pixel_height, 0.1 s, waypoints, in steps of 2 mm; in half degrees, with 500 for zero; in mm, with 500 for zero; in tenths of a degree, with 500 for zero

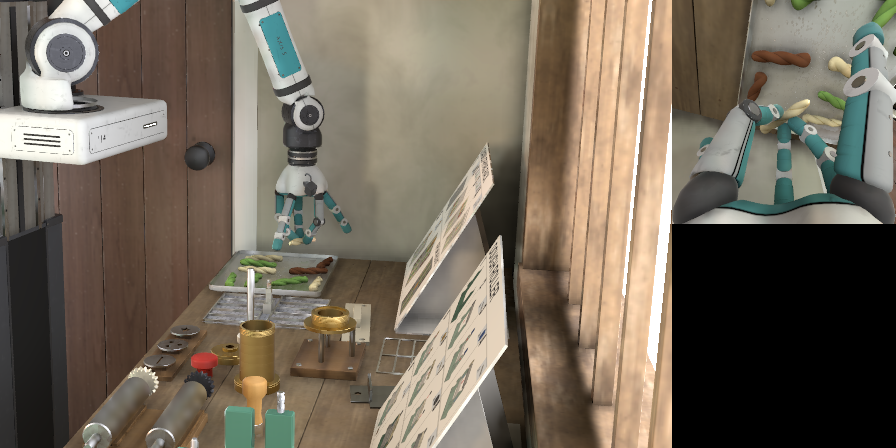R -57 538 2098, 0 100 0, -74 1 67, 11, tips 0 -15 146, 101 -33 139, 8 10 146, -8 11 146, -101 -33 139. Base. Camera 1423, 1 24 97, 100 -2 0

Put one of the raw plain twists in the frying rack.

R300227452501498501489t500504498i500500500m499497498r502496499l500500500
